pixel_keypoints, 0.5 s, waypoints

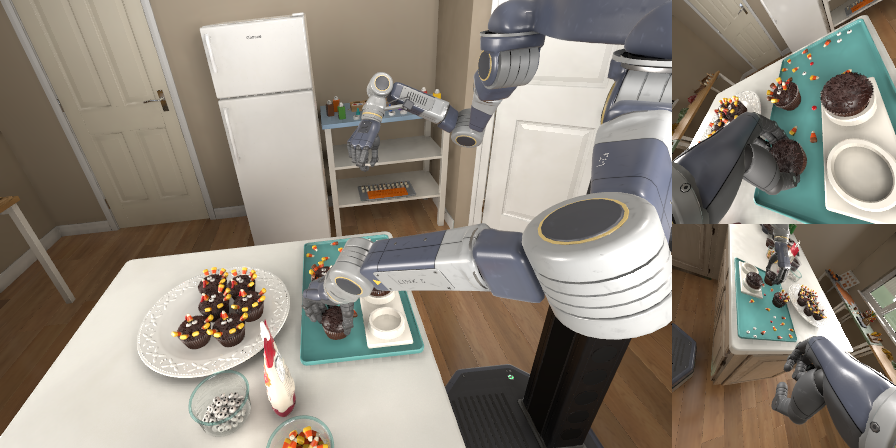R 97 -161 1075, 10 85 52, -54 48 -69, 9, tips 17 30 106, 18 64 107, 6 44 74, -10 40 66, -21 39 60. L 3 190 734, 9 85 52, 54 39 -74, 41, tips 15 -15 125, 21 -72 126, 3 -70 126, -12 -65 122, -28 -66 109. Base. Camera 575, -10 -85 -52

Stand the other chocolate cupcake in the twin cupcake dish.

R530357500535414503529421497t500500500i499500500m500500500r500500500l500500500 L493553480507636489493616474t500496500i500502499m500502500r500500499l500500500 B500500500
